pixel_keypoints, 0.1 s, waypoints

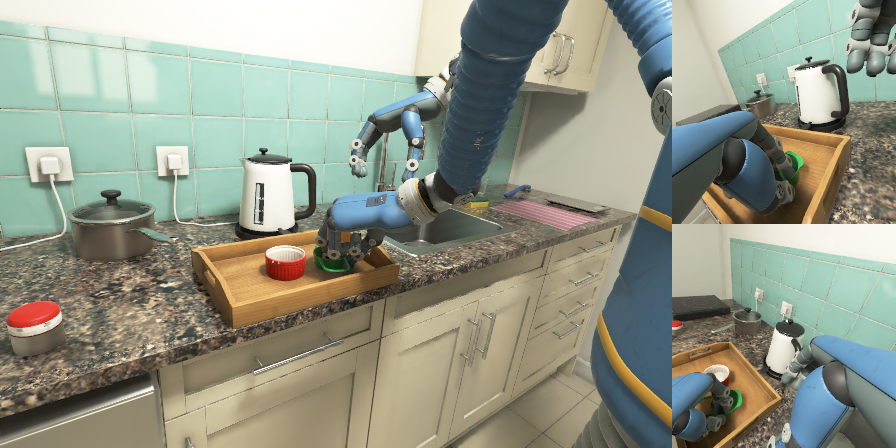R 117 -134 928, -21 98 1, -90 -20 39, 106, tips 26 9 198, 37 141 200, 7 141 200, -22 142 194. L 20 74 848, -23 75 62, 95 30 -1, 2, tips 26 -60 197, 41 -88 199, 11 -88 198, -19 -69 90. Camera 380, 7 -94 -32

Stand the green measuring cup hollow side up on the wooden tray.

R554350501570425499520414502t500500500i500500500m500501500r500500500 L522486499514548499502542499t500505500i500495500m500495500r500500500
